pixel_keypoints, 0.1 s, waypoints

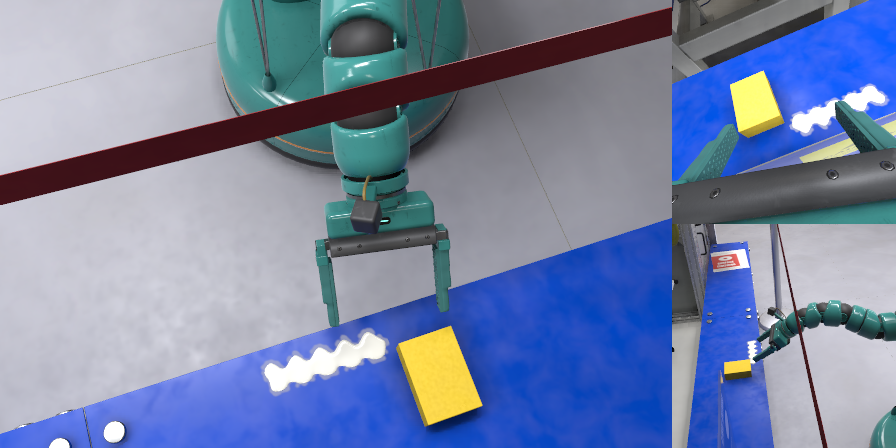R 57 90 770, 12 94 31, -99 13 -3, 110. Camera 830, 1 -33 -94

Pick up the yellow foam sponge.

R540474495613608500499645494
